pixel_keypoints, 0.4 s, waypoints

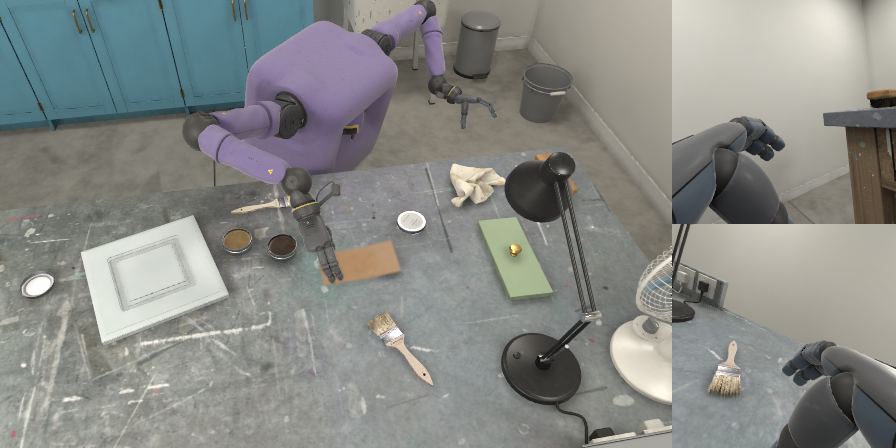R -6 86 1276, 36 76 54, 7 56 -83, 83, tips 16 -14 103, 26 95 105, 7 95 105. L 508 -370 1952, 32 95 -2, -87 30 39, 83, tips 17 15 102, 26 -96 105, 7 -96 105. Camera 2010, -1 -69 -73

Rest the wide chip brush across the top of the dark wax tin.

R482502500503542497502583496t500509503i500496501m500496501 L630297500t500500500i500500500m500500500
